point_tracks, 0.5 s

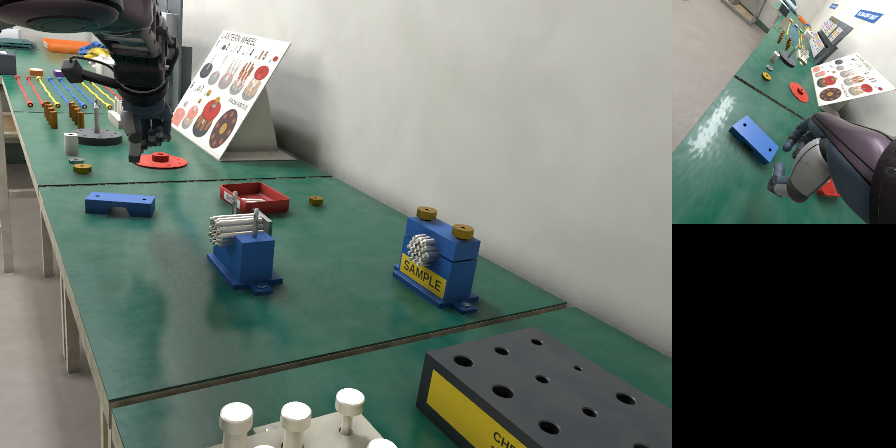R -287 -90 837, -10 94 32, -20 -33 92, 9, tips 15 24 91, 15 54 92, 6 36 62, -8 34 55, -18 33 50. Base. Camera 312, 11 -94 -32
0: (135.7, 75.9, 0.799)
1: (135.0, 163.3, 0.823)
2: (137.3, 158.6, 0.850)
3: (0.015, 0.024, 0.091)
4: (0.015, 0.054, 0.092)
5: (0.006, 0.036, 0.062)
6: (-0.008, 0.034, 0.055)
7: (-0.018, 0.033, 0.050)
base: (0.000, 0.000, 0.000)

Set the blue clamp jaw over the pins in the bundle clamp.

0: (117.0, 77.7, 0.841)
1: (115.5, 160.7, 0.866)
2: (120.0, 156.2, 0.894)
4: (0.015, 0.055, 0.091)
